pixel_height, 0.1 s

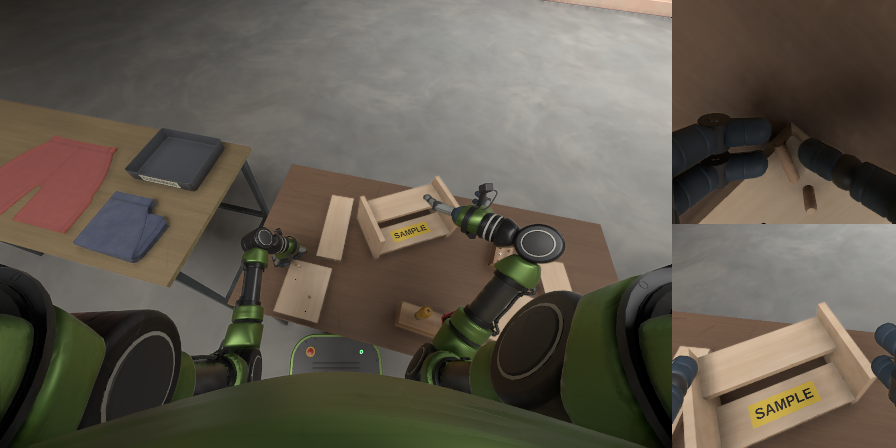R 317 539 387, 0 52 85, 100 0 0, 118, tips 0 -68 146, 12 67 147, -12 67 147. L -172 890 346, 0 100 0, 92 0 38, 16, tips 0 17 129, 12 -16 130, -12 -16 130. Base. Head 0 60. Camera 909, 0 87 50, 100 0 0

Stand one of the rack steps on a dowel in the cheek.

R452198370500500500501t500500500i500501500m500501500 L291259019500500500498t500498500i500503500m500503500 B500500500 E499500
